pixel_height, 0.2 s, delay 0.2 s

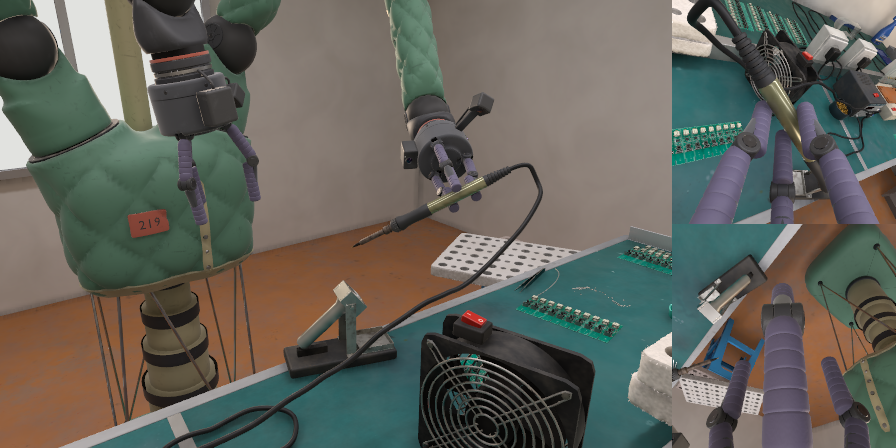R -147 165 563, 13 99 6, -96 14 -26, 74. L 163 182 632, 3 30 -95, -52 -81 -27, 24. Camera 401, -1 33 94, 100 3 0

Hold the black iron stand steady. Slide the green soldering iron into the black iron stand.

R217202236 L457195216477471486477
